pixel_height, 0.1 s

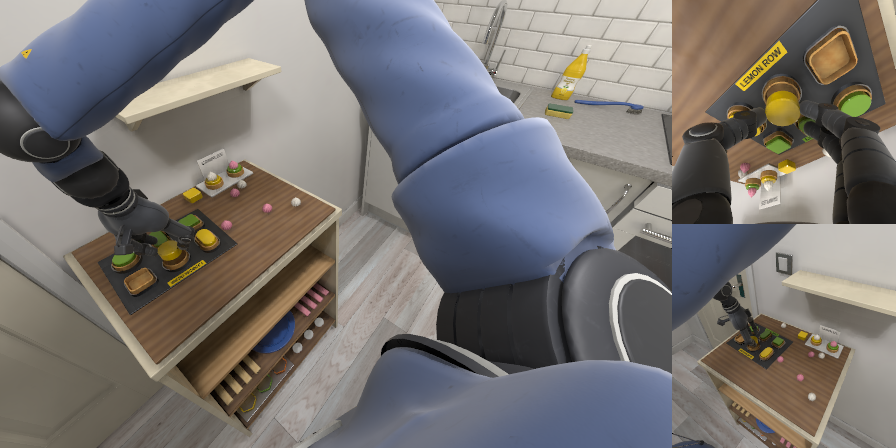R -398 485 412, -9 96 28, -99 -6 -10, 46, tips 0 -34 176, 15 29 177, -15 39 178. Base. Camera 562, 0 71 70, 100 0 0

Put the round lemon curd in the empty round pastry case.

R166244074500500500485t500506499i500493498m500500500 B500500500
